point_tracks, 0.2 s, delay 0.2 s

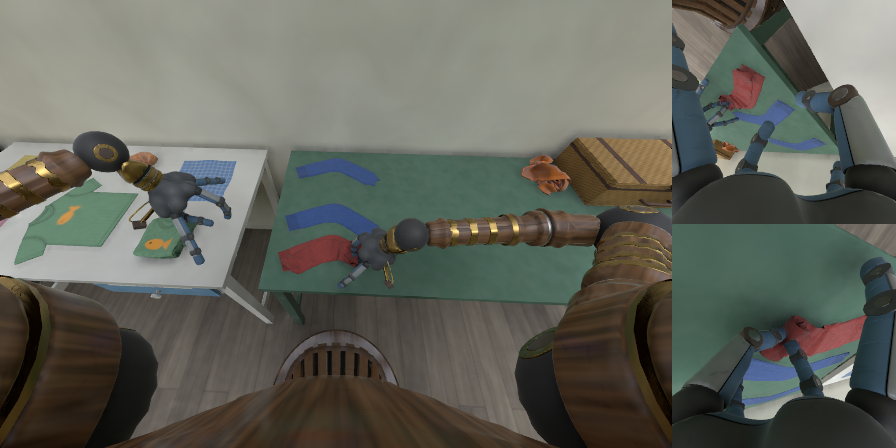R 82 114 797, -36 31 88, -76 -64 -9, 2, tips 0 -9 179, 125 0 172, 0 13 181, -125 0 172. L -364 -17 684, 43 47 77, -90 30 32, 51, tips 0 35 179, 146 0 157, 0 -35 179, -146 0 158. Base. Head 0 56. Camera 1548, 0 -56 -83
0: (375.6, 247.9, 0.692)
1: (360.3, 257.0, 0.798)
2: (355.7, 253.2, 0.796)
3: (0.000, -0.009, 0.179)
4: (0.125, 0.000, 0.172)
5: (0.000, 0.013, 0.181)
6: (-0.125, 0.000, 0.172)
10: (177.5, 195.3, 0.591)
11: (207.5, 221.1, 0.695)
12: (224.3, 213.9, 0.672)
13: (0.000, 0.035, 0.179)
14: (0.146, 0.000, 0.157)
15: (0.000, -0.035, 0.179)
16: (-0.146, 0.000, 0.158)
base: (0.000, 0.000, 0.000)
head: (0.005, 0.979)

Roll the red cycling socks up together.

0: (371.7, 243.6, 0.688)
1: (360.1, 255.6, 0.794)
2: (355.5, 252.2, 0.794)
3: (0.000, 0.002, 0.174)
4: (0.116, 0.000, 0.177)
5: (0.000, -0.005, 0.171)
6: (-0.116, 0.000, 0.176)
10: (177.6, 195.2, 0.591)
11: (207.5, 221.1, 0.695)
12: (224.4, 213.8, 0.672)
13: (0.000, 0.036, 0.179)
14: (0.146, 0.000, 0.158)
15: (0.000, -0.035, 0.178)
